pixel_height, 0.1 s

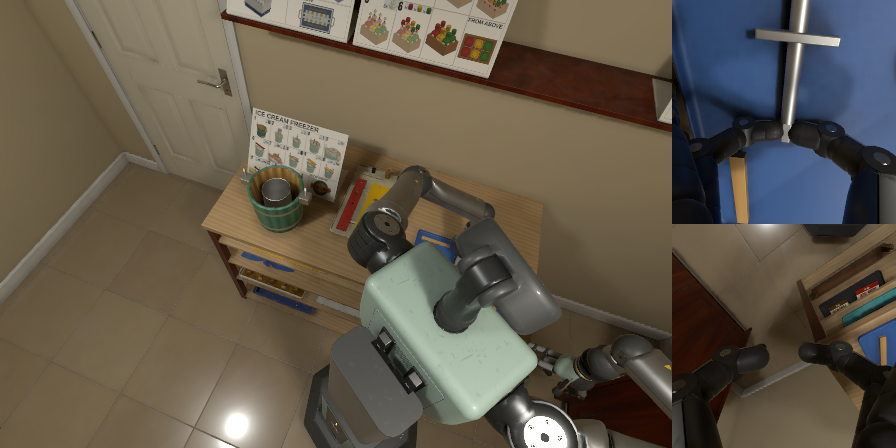R 646 1106 183, 0 100 0, -64 0 77, 22, tips 0 -20 128, 23 103 129, 0 19 130, -23 102 130. L 521 1323 674, 2 100 5, -34 6 -94, 2, tips 0 12 128, 23 -88 140, 0 -7 130, -23 -88 140. Base. Camera 1327, 2 85 53, 100 -3 0

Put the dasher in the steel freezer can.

R552378221500500500499t500500500i500500500m500500500r500501499 L455257006499500500498t500496498i500504502m500507496r500504502 B500500500
